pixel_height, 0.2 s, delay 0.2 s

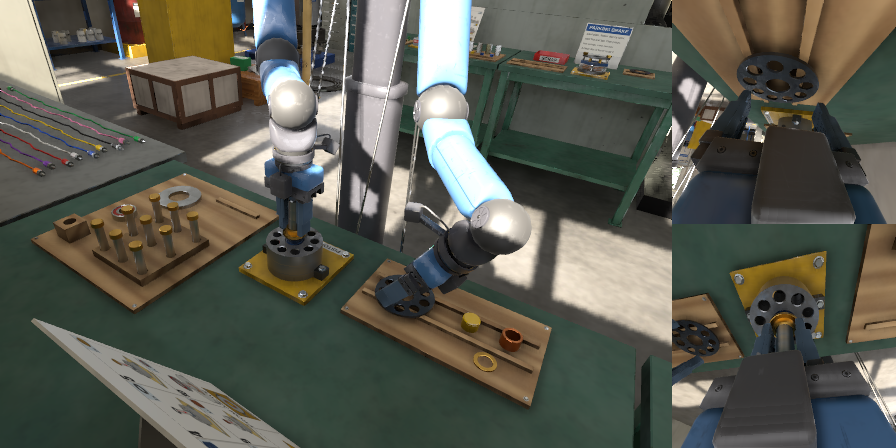R -55 420 632, 1 100 1, -84 0 55, 32. L 141 473 539, -42 82 39, -67 0 -74, 89. Base. Camera 516, 3 55 83, 100 -5 0

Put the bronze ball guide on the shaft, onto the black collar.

R294223096500500500515
